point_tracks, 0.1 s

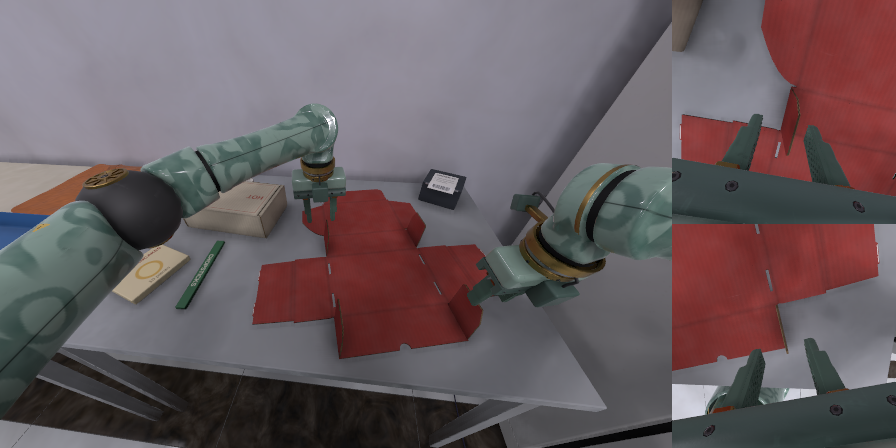R 253 117 367, -4 63 78, 99 -7 11, 44. L -37 -20 551, 0 72 70, 99 -9 9, 46. Base. Head 0 40. Camera 443, 0 -76 -64
0: (545.7, 257.1, 0.274)
1: (471.5, 296.5, 0.364)
2: (507.2, 292.3, 0.370)
10: (317.5, 172.2, 0.467)
11: (333.2, 213.7, 0.554)
12: (306.5, 215.9, 0.548)
base: (0.000, 0.000, 0.000)
head: (-0.001, 0.701)

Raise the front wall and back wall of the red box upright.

0: (542.5, 268.1, 0.279)
1: (470.7, 304.4, 0.369)
2: (506.0, 299.9, 0.376)
10: (317.6, 172.4, 0.468)
11: (333.3, 213.8, 0.555)
12: (306.6, 216.0, 0.549)
